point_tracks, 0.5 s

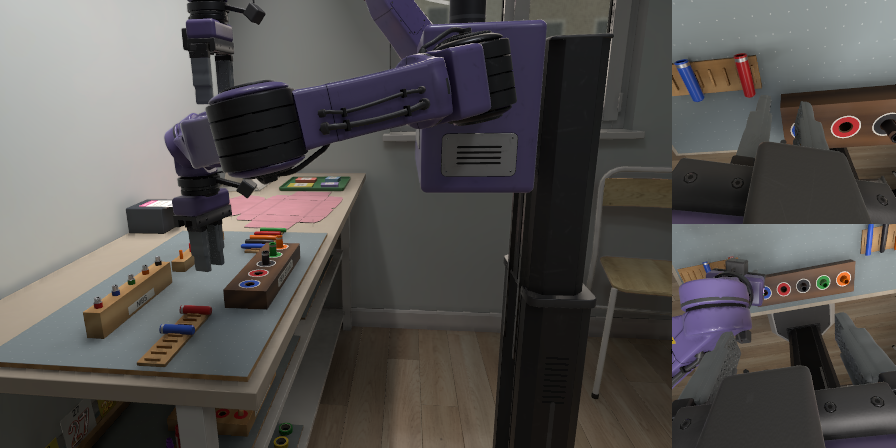R -213 -227 870, 2 96 27, 13 -27 96, 94. L -223 65 865, 6 97 25, 42 -25 87, 26. Base. Camera 1183, -3 -96 -26
0: (208.8, 23.1, 0.838)
1: (202.7, 96.1, 0.816)
2: (226.1, 94.9, 0.925)
10: (200.0, 193.4, 0.835)
11: (216.9, 256.0, 0.885)
12: (200.2, 264.3, 0.845)
base: (0.000, 0.000, 0.000)

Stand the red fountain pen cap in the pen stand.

0: (208.7, 23.0, 0.838)
1: (202.6, 95.9, 0.816)
2: (226.0, 94.8, 0.924)
10: (151.2, 208.8, 0.817)
11: (191.5, 267.5, 0.856)
12: (177.5, 277.1, 0.813)
